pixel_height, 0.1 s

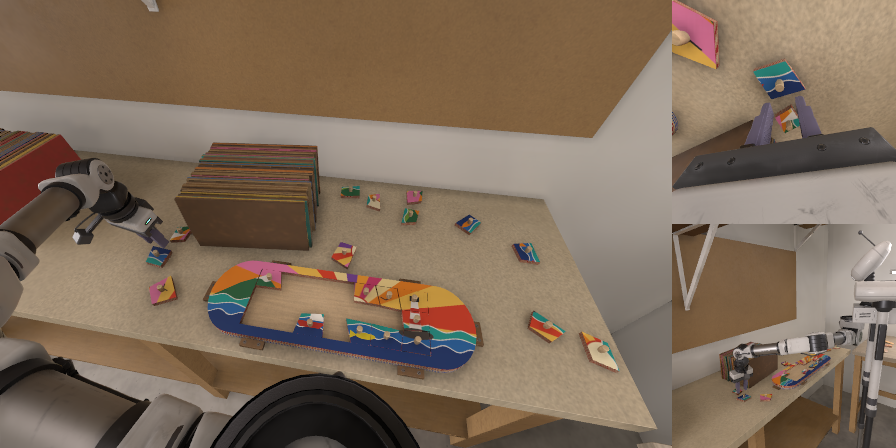R -452 545 453, 5 99 15, -94 0 34, 32. Base. Head -10 47. Camera 596, 0 73 68, 100 0 0

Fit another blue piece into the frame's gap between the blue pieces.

R155240049500500500500 B500500500 E501500
